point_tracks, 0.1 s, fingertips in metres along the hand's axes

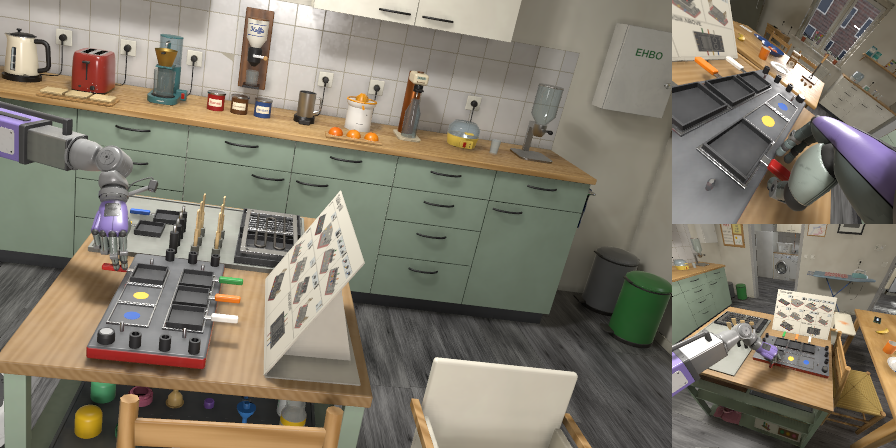R -488 83 1444, -4 95 32, 19 32 -93, 29, tips 15 25 122, 24 70 123, 6 69 123, -8 31 78, -18 32 70. Base. Camera 1580, 17 -92 -34
0: (116.7, 209.3, 1.405)
1: (121.9, 255.5, 1.466)
2: (119.3, 263.6, 1.421)
3 thumb: (0.015, 0.025, 0.122)
4 index: (0.024, 0.070, 0.123)
5 middle: (0.006, 0.069, 0.123)
6 ring: (-0.008, 0.031, 0.078)
7 little: (-0.018, 0.032, 0.070)
base: (0.000, 0.000, 0.000)

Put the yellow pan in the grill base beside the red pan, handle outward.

0: (118.5, 199.1, 1.427)
1: (123.0, 245.0, 1.488)
2: (120.3, 252.7, 1.443)
3 thumb: (0.015, 0.026, 0.122)
4 index: (0.024, 0.069, 0.123)
6 ring: (-0.009, 0.031, 0.078)
7 little: (-0.018, 0.033, 0.071)
